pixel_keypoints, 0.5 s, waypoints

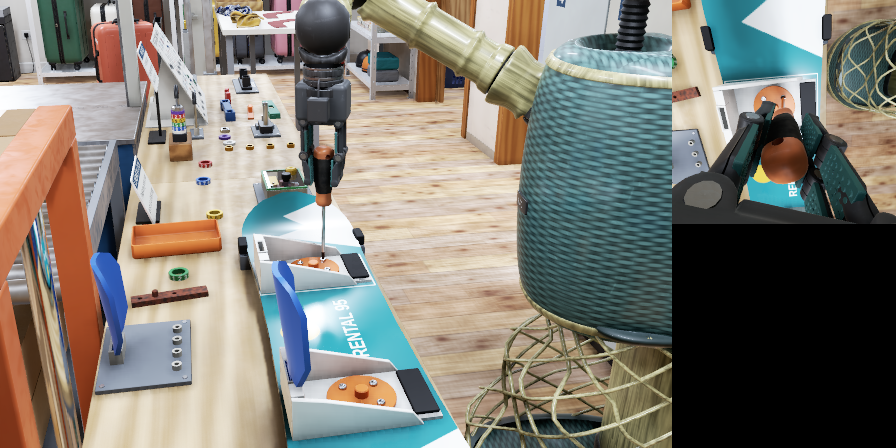R -20 -87 1171, 0 92 39, 98 7 -17, 30. Base. Camera 600, 0 -92 -39

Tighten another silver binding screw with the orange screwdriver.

R486316501482417513490429489 B500500500
